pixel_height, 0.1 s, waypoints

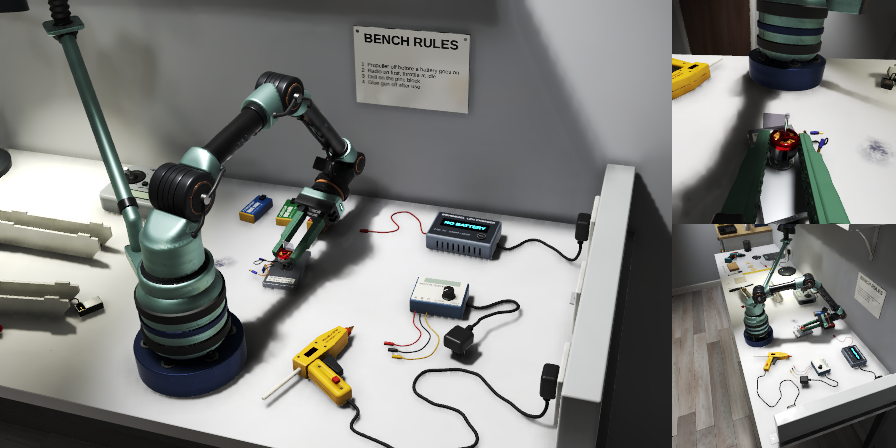R -139 954 1362, -51 33 -80, -84 0 54, 27. Camera 995, -3 55 83, 100 5 0

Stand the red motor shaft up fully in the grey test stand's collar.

R286254035500500500473
